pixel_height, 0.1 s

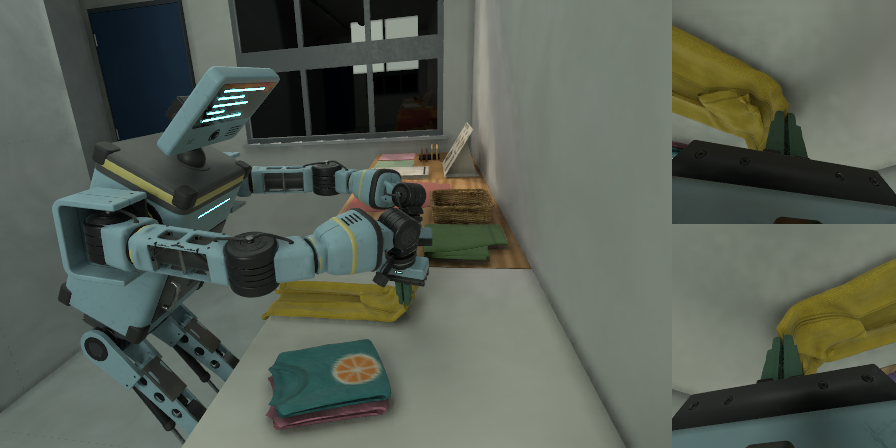R 128 495 892, 9 95 28, -90 -4 43, 3. L 164 495 1029, -5 95 -31, 100 5 1, 3. Base. Camera 556, -2 31 95, 100 7 0

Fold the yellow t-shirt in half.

R399293074500496498498 L406268074500504498499 B500500500
